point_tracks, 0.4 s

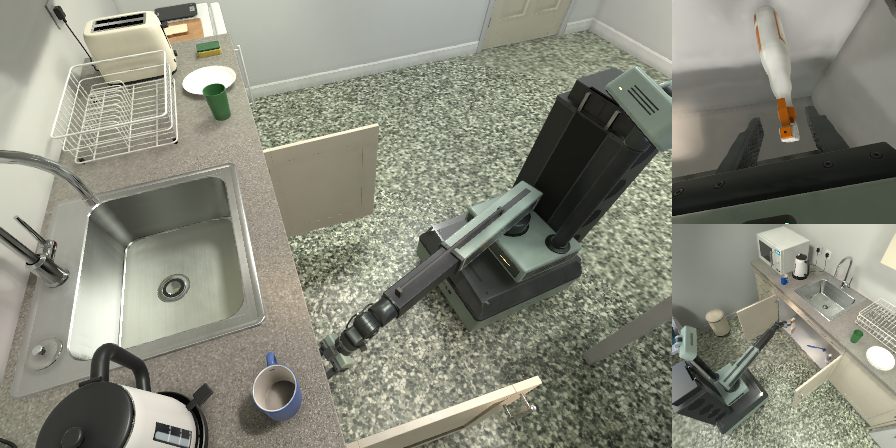R -78 491 1164, -67 70 24, 50 67 -55, 56. Camera 1473, -4 -61 -79
0: (335.8, 351.5, 1.136)
1: (305.5, 364.0, 1.185)
2: (316.4, 384.9, 1.144)

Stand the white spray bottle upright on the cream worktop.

0: (315.4, 362.9, 1.116)
1: (285.6, 375.7, 1.164)
2: (296.3, 397.3, 1.123)
